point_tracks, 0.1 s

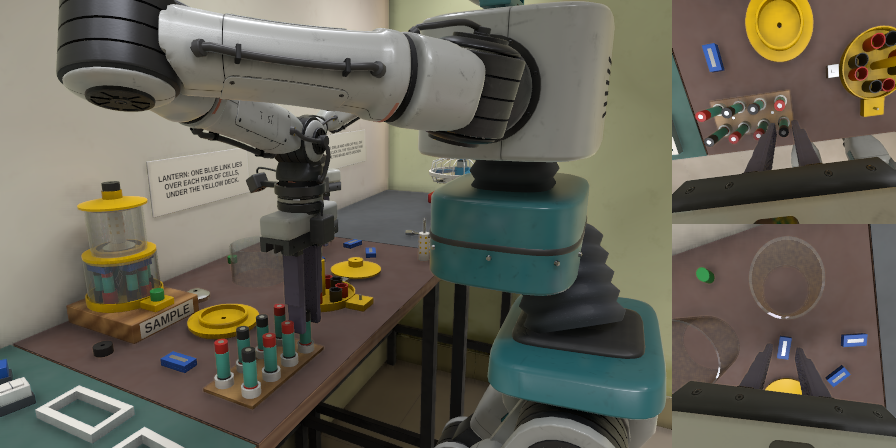R -50 43 1138, 2 97 25, 81 -17 56, 42. L -45 139 720, 2 97 25, 49 -23 84, 29. Base. Camera 367, -2 -97 -25
0: (311.4, 190.6, 1.108)
1: (301.9, 244.2, 1.121)
2: (324.3, 239.1, 1.156)
10: (300.9, 239.1, 0.690)
11: (312.9, 311.4, 0.741)
12: (294.7, 324.4, 0.700)
base: (0.000, 0.000, 0.000)

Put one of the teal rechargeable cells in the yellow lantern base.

10: (301.0, 239.0, 0.690)
11: (310.1, 313.3, 0.734)
12: (297.8, 322.2, 0.706)
